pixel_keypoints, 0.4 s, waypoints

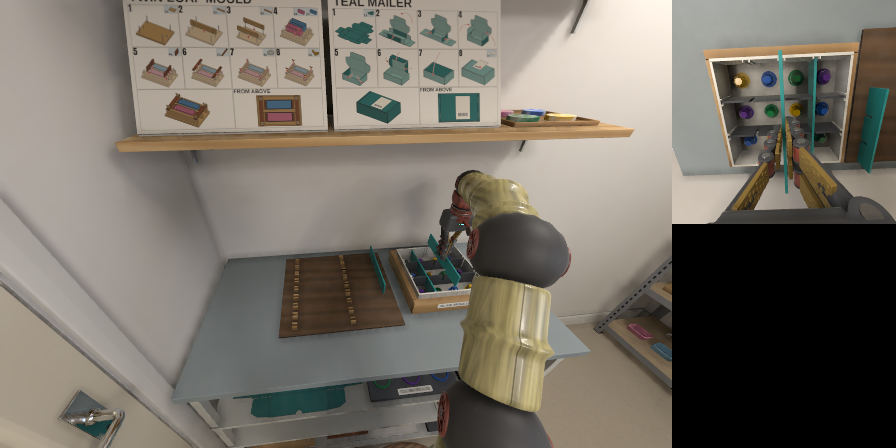R 393 105 845, -1 80 60, -99 6 -9, 4. Base. Camera 707, 0 -83 -56

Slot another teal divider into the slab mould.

R615510513606547512603548513 B500500500
